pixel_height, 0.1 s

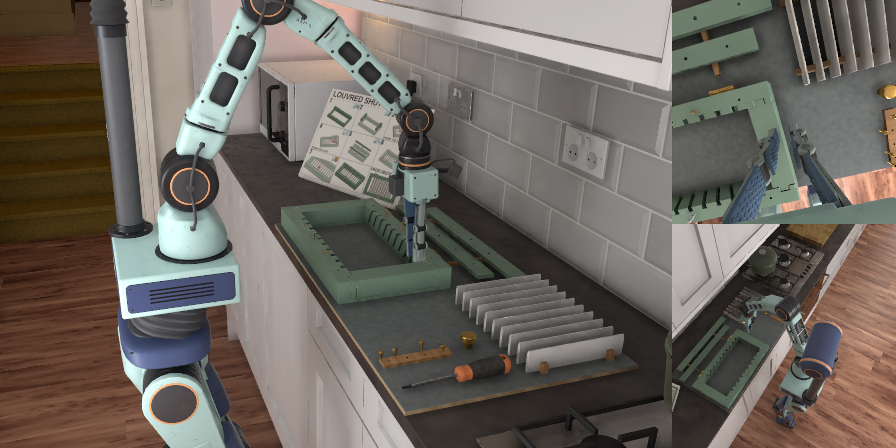R 169 596 1382, 6 100 2, 32 0 -95, 19. Base. Camera 712, 0 36 93, 100 -1 0

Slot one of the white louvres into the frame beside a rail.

R447250114502500494499 B500500500
